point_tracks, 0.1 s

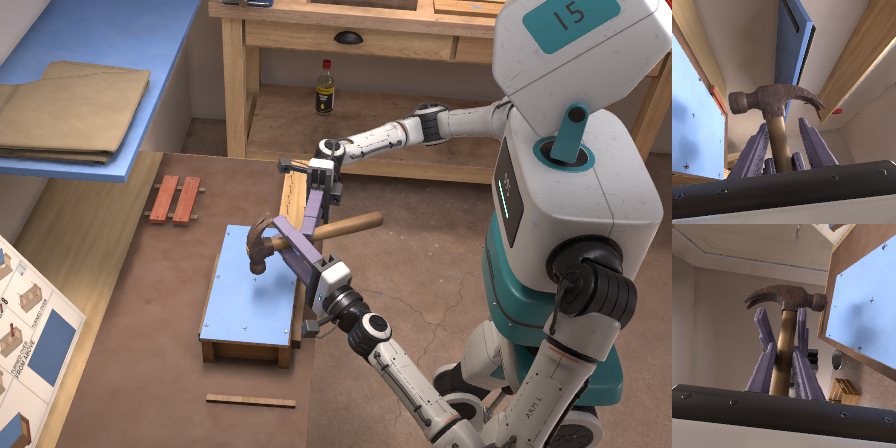R -54 28 1361, -15 66 -74, -5 74 67, 26. L -105 15 1354, -63 -68 37, 16 -58 -80, 48. Base. Camera 1974, 6 -75 -66
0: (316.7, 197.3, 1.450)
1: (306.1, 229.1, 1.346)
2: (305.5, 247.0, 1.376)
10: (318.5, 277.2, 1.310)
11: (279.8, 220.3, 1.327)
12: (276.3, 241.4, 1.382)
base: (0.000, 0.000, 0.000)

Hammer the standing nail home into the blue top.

0: (316.8, 196.3, 1.447)
1: (306.2, 232.6, 1.351)
2: (305.8, 240.7, 1.365)
10: (318.6, 277.8, 1.311)
11: (279.9, 220.7, 1.327)
12: (276.3, 242.4, 1.384)
